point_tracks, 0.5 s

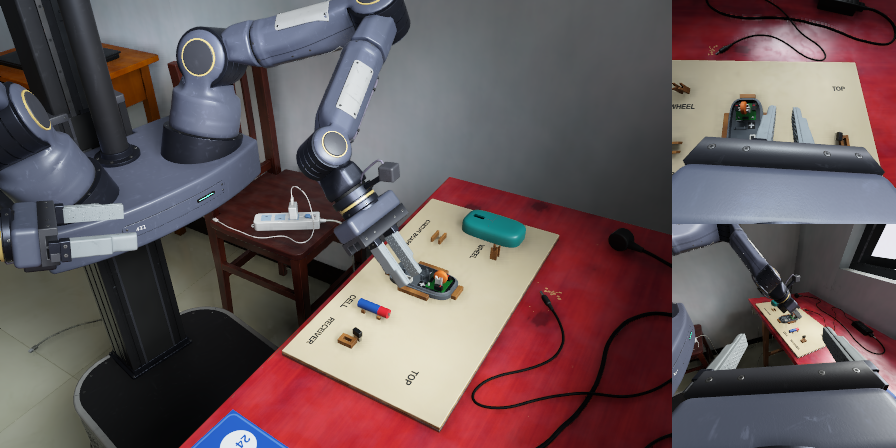R -276 2 765, 90 -9 43, 44 32 -84, 110. L 109 76 921, 57 82 2, -63 46 -62, 22. Camera 661, -5 -83 -56
0: (12.6, 233.6, 0.713)
1: (112.5, 209.6, 0.820)
2: (126.2, 242.3, 0.711)
10: (361.2, 208.3, 0.918)
11: (397.9, 279.6, 0.908)
12: (413.4, 265.4, 0.934)

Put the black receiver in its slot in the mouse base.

0: (12.3, 233.7, 0.713)
1: (112.2, 209.7, 0.820)
2: (125.9, 242.4, 0.710)
10: (313.7, 230.3, 0.881)
11: (344.0, 308.4, 0.866)
12: (364.8, 294.6, 0.889)
